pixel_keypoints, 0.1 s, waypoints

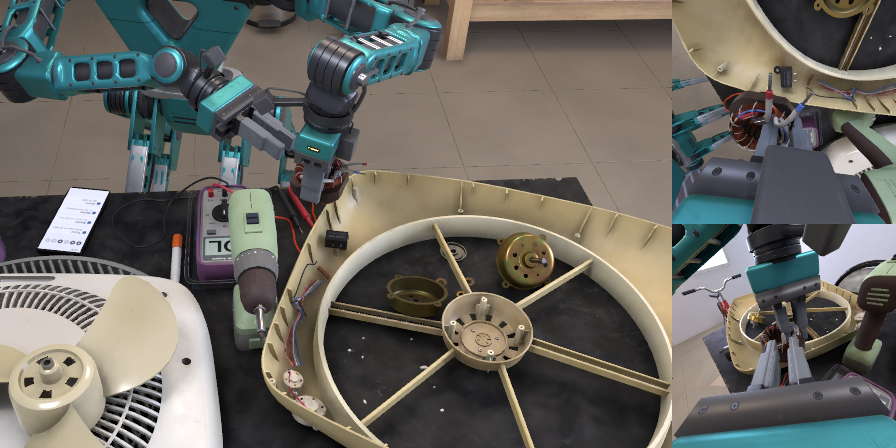R -81 -118 1149, 79 58 -20, -56 55 -62, 16. L -32 -54 1132, -16 70 70, -30 64 -71, 20. Camera 869, 4 -73 -68

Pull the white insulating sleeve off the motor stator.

R396318493465378492450397493 L490345499475449506480436493
